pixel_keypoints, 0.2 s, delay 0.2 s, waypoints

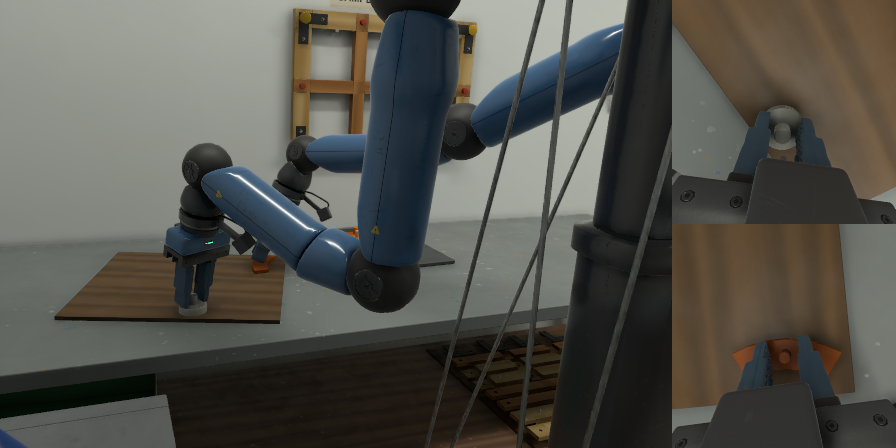R -156 59 1214, -43 88 19, -10 -25 96, 28. L -239 117 978, -20 91 37, 63 -17 76, 28. Base. Camera 409, 4 -97 -26

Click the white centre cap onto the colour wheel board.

R447464500423543512424538489 L364507499361601490351607511 B500500500
